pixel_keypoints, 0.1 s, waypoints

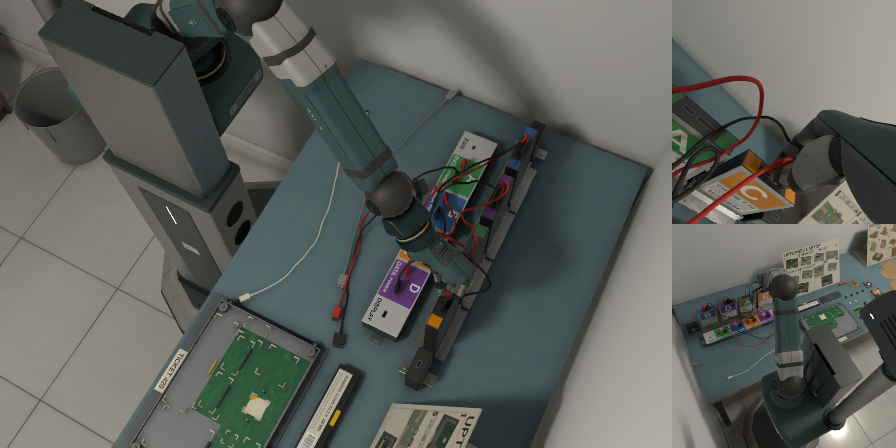R 195 116 1333, 6 60 80, 80 45 -39, 0, tips 12 39 124, 17 56 126, 7 45 63. Base. Camera 1431, -7 -44 -89

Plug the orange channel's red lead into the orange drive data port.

R617536503605594501616601502t504512496i501488496m500500500 B501500500
